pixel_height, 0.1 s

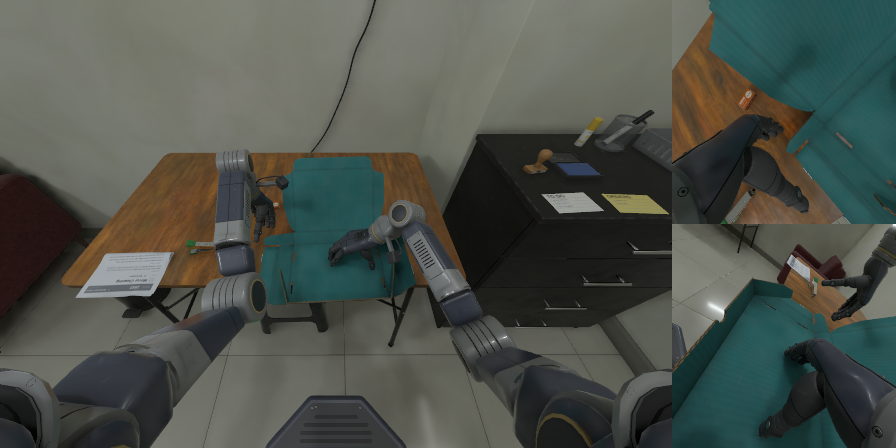R 48 624 397, -4 100 -4, -99 -4 12, 96, tips 15 -13 122, 21 106 124, 4 107 125, -13 107 121, -28 105 102. L -216 562 477, -6 88 -47, -11 -47 -87, 96, tips 15 12 123, 21 -105 124, 4 -106 125, -13 -107 121, -28 -105 102. Base. Head 0 48. Camera 638, 0 74 67, 100 0 0

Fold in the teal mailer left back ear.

R351266005499500500493t498506501i499500501m499497502r500500500l500499501 L265239054501500500500t500500500i500500500r500500500l500500500 B500500500 E499500
